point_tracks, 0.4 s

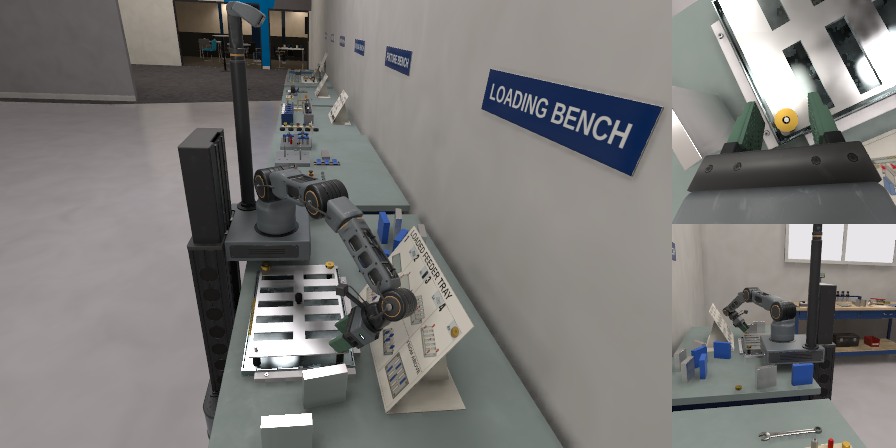R 10 286 930, -70 54 47, 22 -46 86, 54. Base. Camera 779, 4 -88 -47
0: (374.6, 315.6, 0.874)
1: (335.8, 346.2, 0.898)
2: (342.0, 325.2, 0.962)
base: (0.000, 0.000, 0.000)

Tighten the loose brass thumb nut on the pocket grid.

0: (366.2, 296.2, 0.890)
1: (344.6, 343.0, 0.890)
2: (335.1, 322.0, 0.951)
